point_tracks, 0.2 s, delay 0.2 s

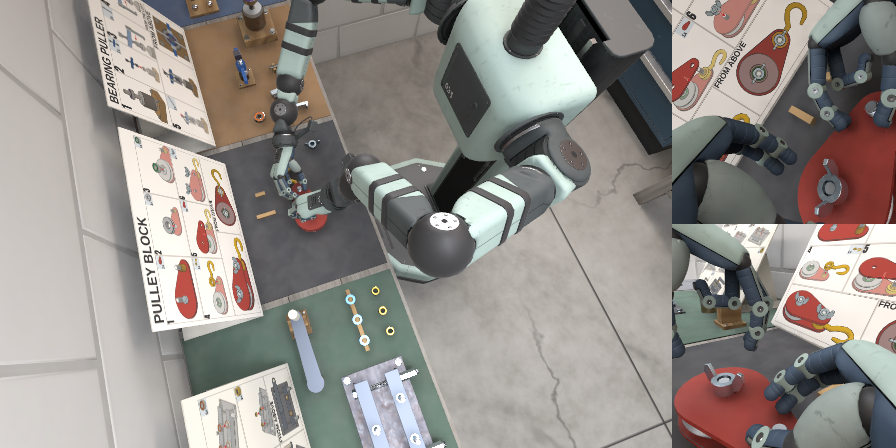R -94 -84 991, 51 75 42, -63 66 -42, 20, tips 14 23 104, 20 56 105, 5 56 105, -8 34 55. L -59 -30 939, -1 29 96, 99 -9 4, 49, tips 12 -9 105, 20 -69 105, 5 -72 105, -8 -34 56. Base. Camera 957, 1 -30 -95
0: (271.2, 151.6, 0.940)
1: (303.4, 185.5, 0.999)
2: (293.1, 195.2, 0.982)
3: (0.014, 0.023, 0.104)
4: (0.020, 0.056, 0.105)
5: (0.005, 0.056, 0.105)
6: (-0.008, 0.034, 0.055)
10: (307.7, 192.5, 0.824)
11: (324.8, 209.3, 0.940)
12: (296.6, 211.9, 0.938)
13: (0.012, -0.009, 0.105)
14: (0.020, -0.069, 0.105)
15: (0.005, -0.072, 0.105)
16: (-0.008, -0.034, 0.056)
base: (0.000, 0.000, 0.000)

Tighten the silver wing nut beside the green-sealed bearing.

0: (272.3, 153.3, 0.952)
1: (305.7, 184.9, 1.014)
2: (292.5, 197.5, 0.993)
3: (0.002, 0.013, 0.104)
5: (0.004, 0.060, 0.107)
10: (306.1, 192.1, 0.833)
11: (318.3, 207.3, 0.950)
12: (300.2, 212.7, 0.946)
13: (0.012, -0.018, 0.105)
14: (0.020, -0.057, 0.105)
15: (0.005, -0.060, 0.105)
